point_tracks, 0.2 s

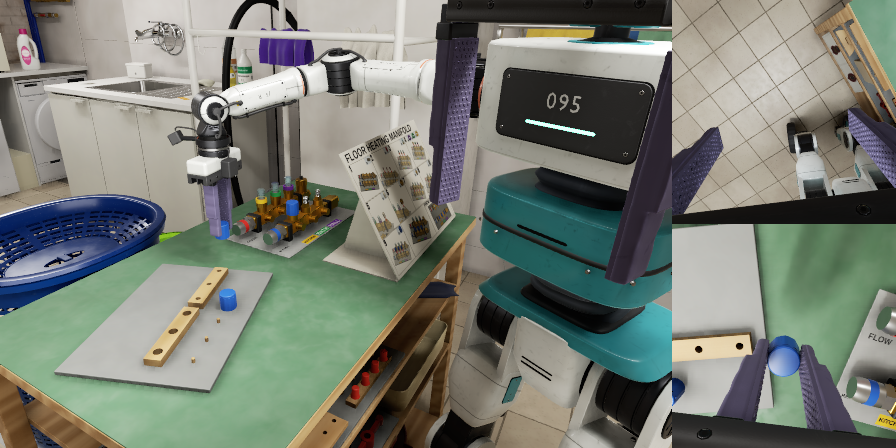R -254 6 1037, -1 91 41, 37 -38 85, 31. L 124 -5 313, -1 91 41, -55 -34 76, 128. Base. Camera 1328, 1 -91 -41
0: (215.3, 173.9, 0.988)
1: (213.5, 230.2, 1.016)
2: (226.7, 221.5, 1.059)
10: (557.2, 18.8, 0.264)
11: (440.6, 184.1, 0.369)
12: (636.5, 260.1, 0.256)
base: (0.000, 0.000, 0.000)

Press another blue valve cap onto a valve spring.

0: (232.3, 163.1, 1.019)
1: (230.7, 217.7, 1.049)
2: (242.7, 210.6, 1.087)
10: (557.5, 18.6, 0.264)
11: (440.8, 184.1, 0.369)
12: (636.8, 259.8, 0.256)
